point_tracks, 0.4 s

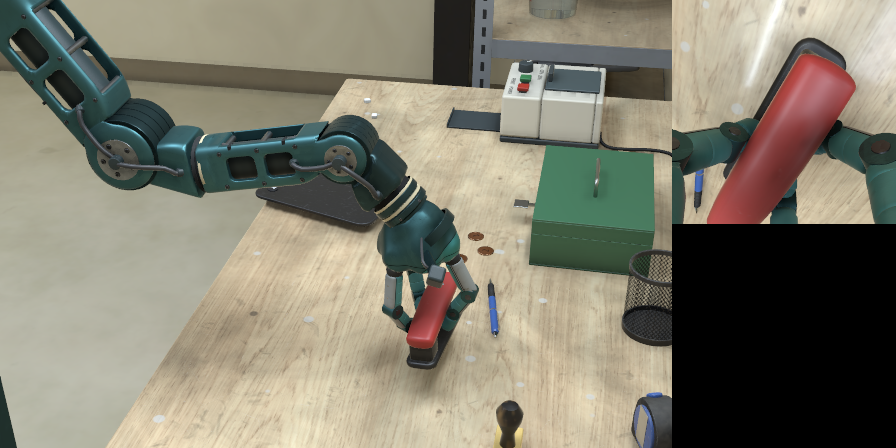R 112 115 1278, 14 85 51, -93 -6 37, 20, tips 0 -25 151, 13 8 149, -13 8 148. Camera 809, -3 -87 -49
0: (415.9, 234.5, 1.217)
1: (441.9, 318.4, 1.270)
2: (410.4, 315.3, 1.285)
3: (0.000, -0.025, 0.151)
4: (0.013, 0.008, 0.149)
5: (-0.013, 0.008, 0.148)

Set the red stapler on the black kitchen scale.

0: (416.0, 223.1, 1.209)
1: (446.2, 308.4, 1.261)
2: (406.4, 304.6, 1.279)
3: (0.000, -0.024, 0.152)
4: (0.021, 0.009, 0.151)
5: (-0.020, 0.012, 0.151)
